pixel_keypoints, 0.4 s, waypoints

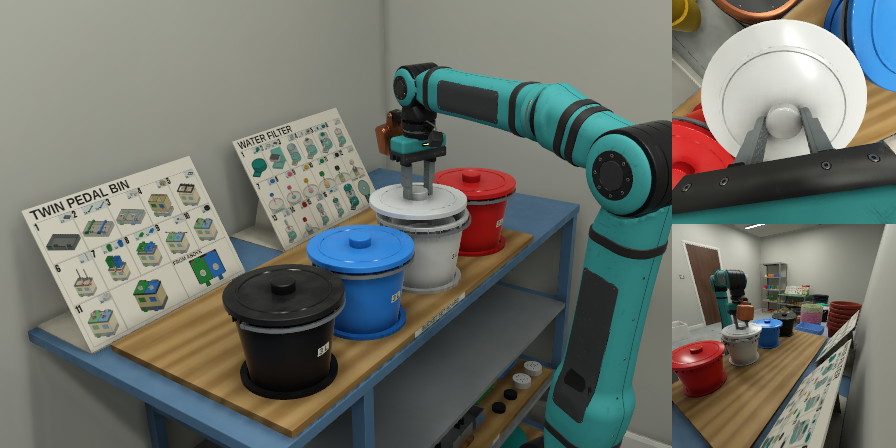R 173 -70 1513, 3 93 36, -86 22 -47, 42. Camera 722, -4 -93 -37

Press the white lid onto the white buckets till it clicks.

R585371503594449501575457506
